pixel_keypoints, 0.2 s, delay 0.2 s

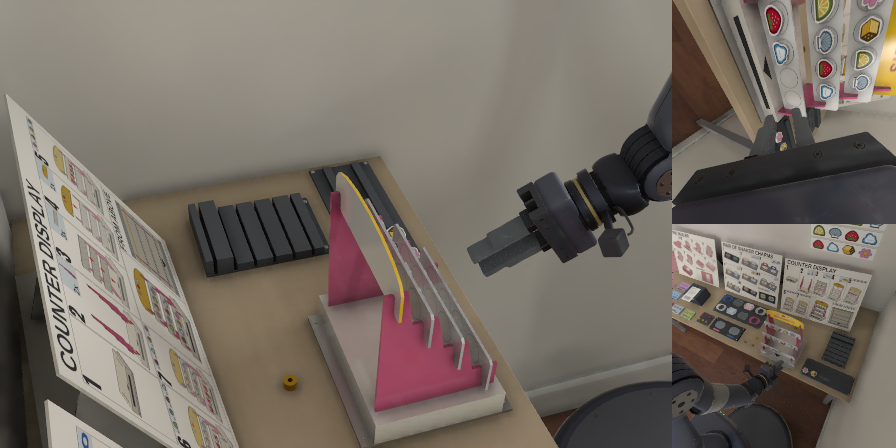R 176 41 1048, -83 49 26, -50 -47 -72, 25. Base. Camera 788, 3 -76 -65

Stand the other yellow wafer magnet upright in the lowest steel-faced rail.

R696413518635510542607490544
